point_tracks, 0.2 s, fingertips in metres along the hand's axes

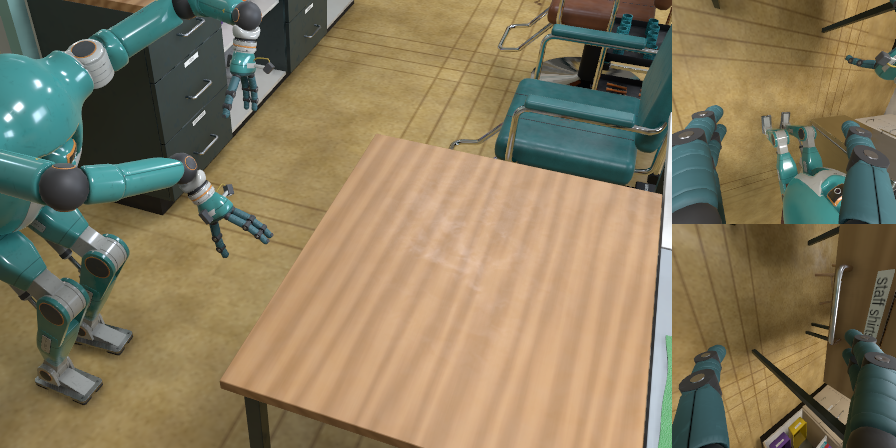R -219 49 1761, 57 75 35, 74 -28 -61, 126, tips 0 -75 145, 12 74 146, -12 75 146. L -253 -301 1924, -13 94 33, -31 27 -91, 126, tips 0 75 146, 12 -74 146, -12 -74 147. Base. Camera 1211, 1 -77 -64
0: (211.7, 205.4, 1.720)
1: (223.2, 251.3, 1.805)
2: (264.2, 234.9, 1.717)
3 thumb: (0.000, -0.075, 0.145)
4 index: (0.012, 0.074, 0.146)
5 middle: (-0.012, 0.075, 0.146)
10: (242.1, 61.0, 1.885)
11: (225.3, 111.2, 1.857)
12: (249.6, 103.8, 1.990)
13 thumb: (0.000, 0.075, 0.146)
14 index: (0.012, -0.074, 0.146)
15 middle: (-0.012, -0.074, 0.147)
base: (0.000, 0.000, 0.000)

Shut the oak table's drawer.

0: (207.2, 202.2, 1.711)
1: (217.6, 248.4, 1.798)
2: (259.2, 233.2, 1.711)
3 thumb: (0.000, -0.076, 0.145)
5 middle: (-0.012, 0.074, 0.146)
10: (242.0, 61.0, 1.884)
11: (225.2, 111.2, 1.857)
12: (249.5, 103.8, 1.990)
13 thumb: (0.000, 0.074, 0.145)
14 index: (0.012, -0.073, 0.147)
15 middle: (-0.012, -0.073, 0.147)
